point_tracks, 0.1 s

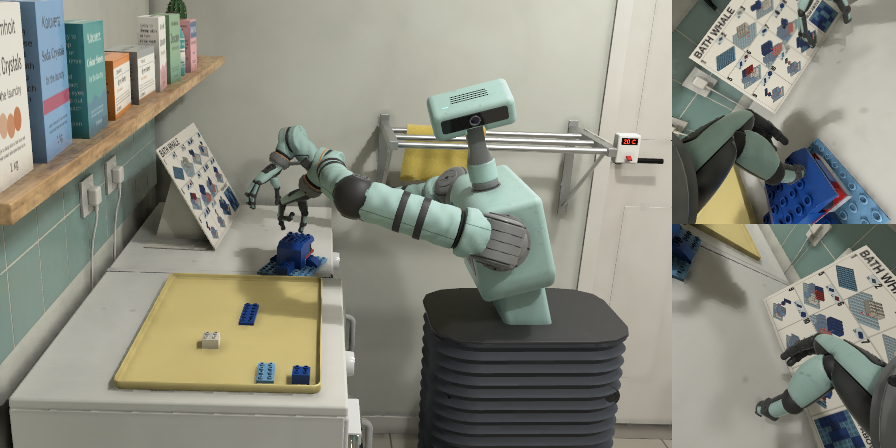R -204 -59 2188, -3 95 30, -85 13 -51, 64, tips 13 1 104, 18 78 105, 3 78 105. L -113 8 1944, -4 95 30, 95 13 -30, 22, tips 13 -15 105, 13 -63 105, 5 -37 62. Base. Camera 1527, 4 -95 -30
0: (264.0, 161.6, 2.153)
1: (276.9, 200.7, 2.210)
2: (250.6, 204.2, 2.167)
3: (0.013, 0.001, 0.104)
4: (0.018, 0.078, 0.105)
5: (0.003, 0.078, 0.105)
10: (291.8, 180.6, 1.908)
11: (298.4, 227.3, 1.937)
12: (283.3, 225.2, 1.950)
13: (0.013, -0.015, 0.105)
14: (0.013, -0.063, 0.105)
15: (0.005, -0.037, 0.062)
base: (0.000, 0.000, 0.000)

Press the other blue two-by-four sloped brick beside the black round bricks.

0: (264.1, 161.5, 2.152)
1: (277.1, 200.6, 2.210)
2: (250.7, 204.1, 2.167)
3: (0.012, 0.000, 0.104)
4: (0.018, 0.077, 0.106)
5: (0.003, 0.077, 0.105)
10: (292.0, 184.7, 1.911)
11: (299.0, 231.3, 1.940)
12: (283.1, 229.1, 1.953)
13: (0.013, -0.014, 0.105)
14: (0.013, -0.064, 0.105)
15: (0.005, -0.037, 0.063)
